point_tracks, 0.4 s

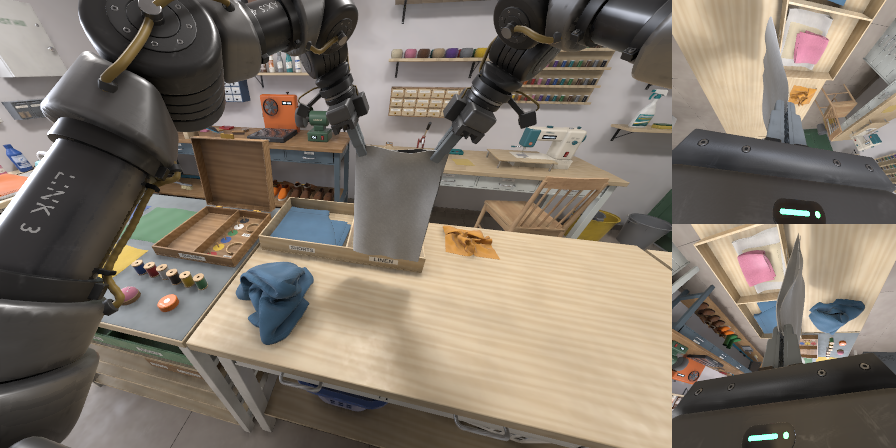R 226 -153 499, -31 57 76, -22 74 -64, 3. L 61 -177 532, 42 67 62, 23 -74 64, 3. Base. Camera 1450, 0 -82 -57
0: (479.4, 101.5, 0.408)
1: (435.9, 151.5, 0.507)
2: (436.5, 157.1, 0.492)
10: (340.3, 97.4, 0.458)
11: (361.4, 146.1, 0.539)
12: (359.9, 151.1, 0.525)
base: (0.000, 0.000, 0.000)

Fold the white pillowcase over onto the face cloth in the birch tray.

0: (478.8, 101.4, 0.408)
1: (435.5, 151.8, 0.506)
2: (436.0, 156.7, 0.493)
10: (339.7, 97.5, 0.458)
11: (360.9, 146.4, 0.538)
12: (359.6, 150.9, 0.525)
base: (0.000, 0.000, 0.001)
